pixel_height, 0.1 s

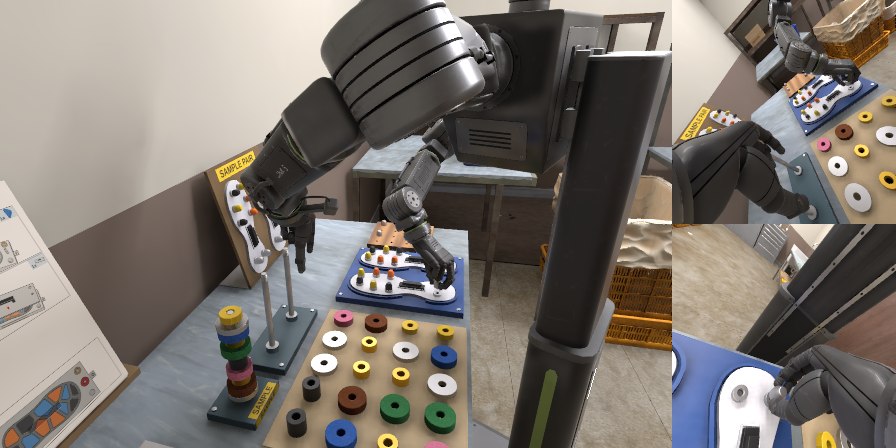R 222 514 819, 0 100 1, 74 0 -67, 12, tips 13 27 104, 20 52 105, 5 52 105, -9 35 47, -18 35 42. L -64 334 630, 0 100 0, -14 0 -99, 38, tips 13 -5 104, 12 -73 105, 5 -36 63, -9 -33 55, -18 -33 50. Base. Camera 572, -1 40 92, 100 3 0

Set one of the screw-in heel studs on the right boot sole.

R437284054499499500488t501511497i499494498m500495498r500500500l500500500 L305255238500500500499t500501500i500499500m500500500r500500500l500500500 B500500500
